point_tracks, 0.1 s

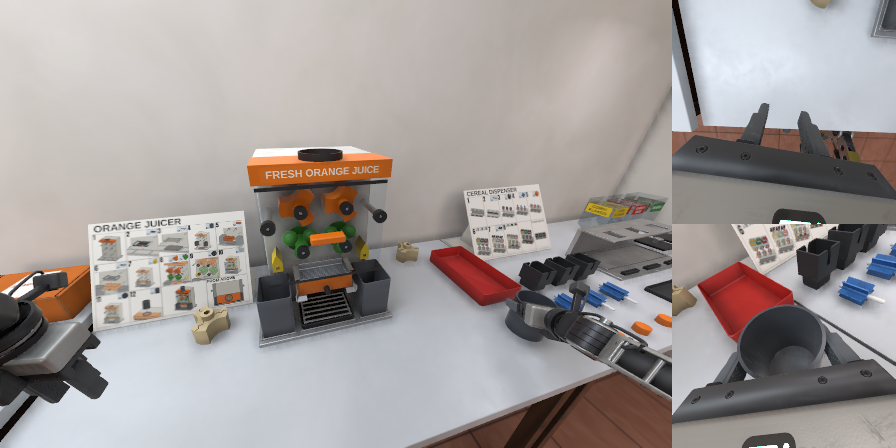R 536 229 616, 28 7 96, 95 13 -28, 86. L -367 234 316, -1 83 55, 100 -4 9, 42. Base. Camera 538, 0 -91 -42
0: (559.7, 321.3, 0.501)
1: (507.2, 301.8, 0.631)
2: (553.5, 310.8, 0.601)
10: (7.2, 342.8, 0.250)
11: (98.6, 386.2, 0.319)
12: (50.8, 390.8, 0.314)
base: (0.000, 0.000, 0.000)

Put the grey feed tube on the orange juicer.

0: (564.6, 307.5, 0.483)
1: (510.3, 290.4, 0.613)
2: (556.6, 298.9, 0.584)
10: (7.2, 342.8, 0.250)
11: (98.6, 386.1, 0.319)
12: (50.8, 390.8, 0.314)
